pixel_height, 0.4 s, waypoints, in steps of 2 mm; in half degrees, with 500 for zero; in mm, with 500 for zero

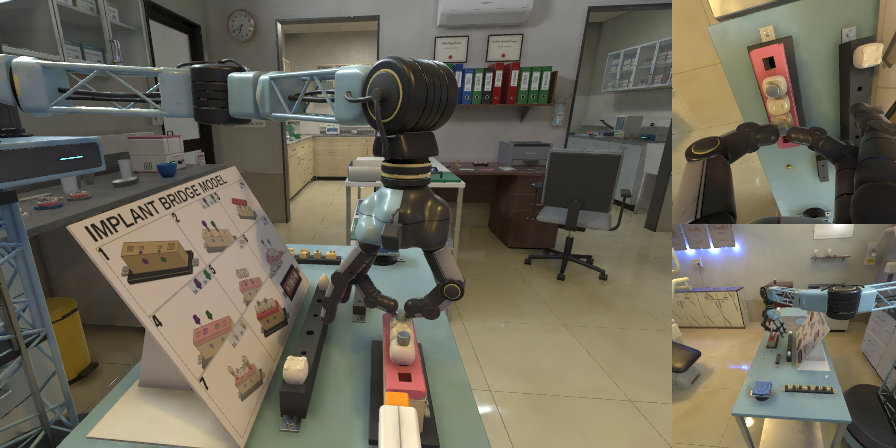R 85 258 433, 0 100 -1, -93 1 37, 8, tips 0 -18 157, 30 94 176, 0 13 159, -30 95 176. Camera 1224, 0 29 96, 100 1 0

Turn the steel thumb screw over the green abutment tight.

R399312482500500500504t500497500i500500500m500502500r500500500
